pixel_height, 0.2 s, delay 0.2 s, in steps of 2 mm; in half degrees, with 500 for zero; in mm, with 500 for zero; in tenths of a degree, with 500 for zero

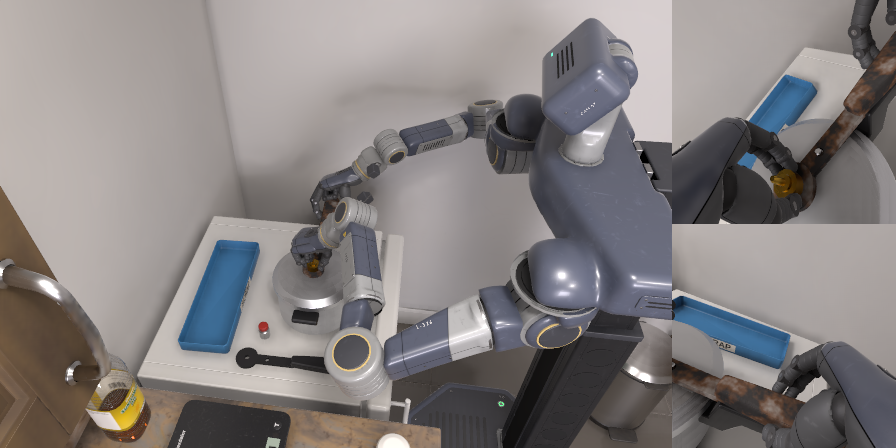R -40 889 981, -22 92 -32, -97 -17 19, 28, tips 15 24 124, 23 67 125, 6 67 126, -10 43 56, -22 42 51. L -68 883 808, 0 100 1, 87 0 -49, 20, tips 14 -31 124, 24 -64 125, 6 -67 126, -10 -43 56, -22 -42 51. Base. Camera 1894, -1 68 73, 100 2 0

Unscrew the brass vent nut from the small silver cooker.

R327214502500500500485t499514497i499494499m500493497r500500500l500500500 L314262506500465500485t504476491i498511496m499515494r500500500l501501501 B500500500
